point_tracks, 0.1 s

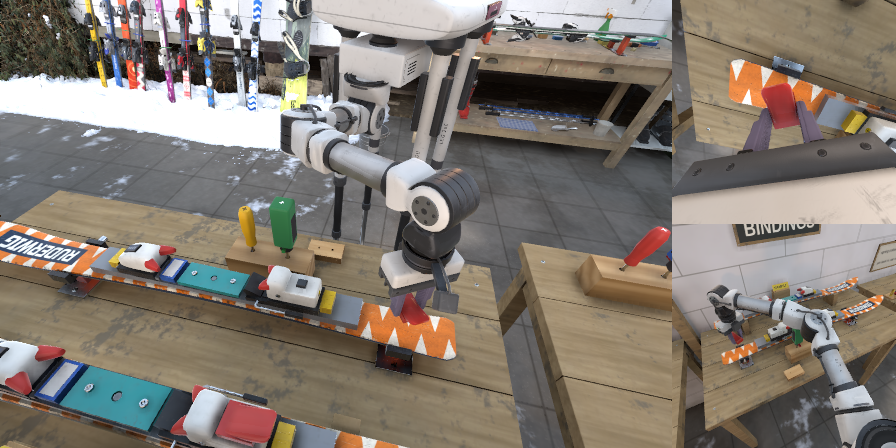R 122 136 524, -3 74 67, -95 18 -24, 35. Base. Camera 604, 3 -74 -67
0: (422.8, 256.2, 0.444)
1: (421.6, 299.6, 0.531)
2: (392.4, 307.4, 0.518)
base: (0.000, 0.000, 0.000)

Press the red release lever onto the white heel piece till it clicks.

0: (386.1, 237.0, 0.439)
1: (380.6, 284.7, 0.524)
2: (371.4, 290.4, 0.515)
